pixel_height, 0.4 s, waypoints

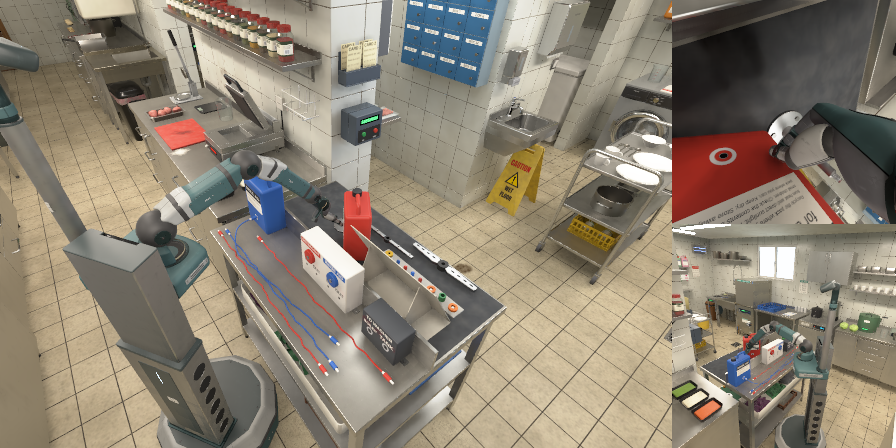R 29 1053 1278, 81 57 -9, -34 60 73, 0, tips 23 45 123, 17 52 126, 7 45 63. Base. Camera 1138, 0 64 77, 100 -1 0

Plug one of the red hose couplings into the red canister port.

R335220102501498499506t492473503i498522502m500498507 B500500500
